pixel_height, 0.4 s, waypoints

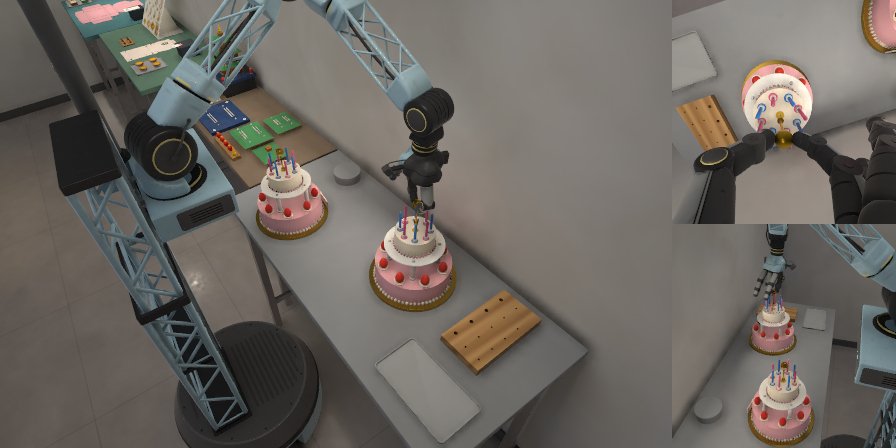R 157 763 863, -2 100 8, -23 -9 97, 21, tips 0 -24 176, 30 111 168, 0 21 178, -30 110 167. Camera 1075, -5 69 72, 100 8 0

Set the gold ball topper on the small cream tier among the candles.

R416203305501500501485t500503499i500500500m500494498r500500500
